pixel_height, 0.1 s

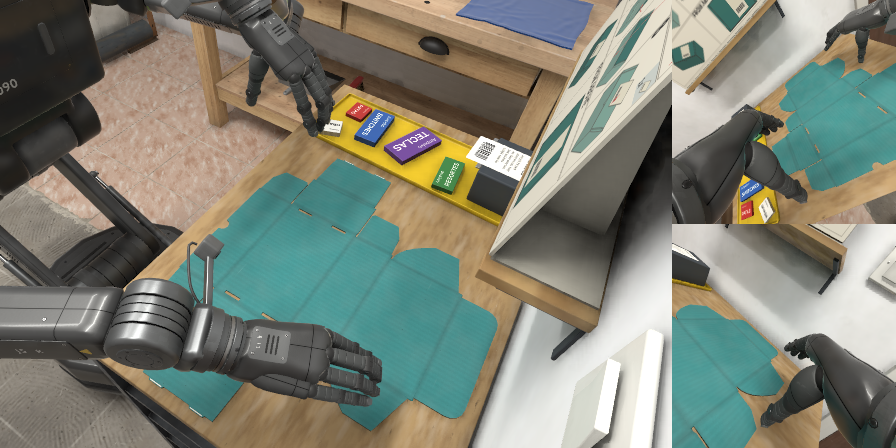R 26 538 210, 44 90 4, 90 -43 -12, 96, tips 15 -12 123, 21 106 124, 4 106 125, -13 107 122, -28 104 102. L -54 417 555, 0 100 0, -86 0 51, 96, tips 15 12 123, 21 -106 124, 4 -106 125, -13 -107 122, -28 -104 102. Base. Camera 611, 5 77 63, 100 -7 0

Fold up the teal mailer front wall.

R341353078492497501500t500500500r500500500 L282112193 B500500500
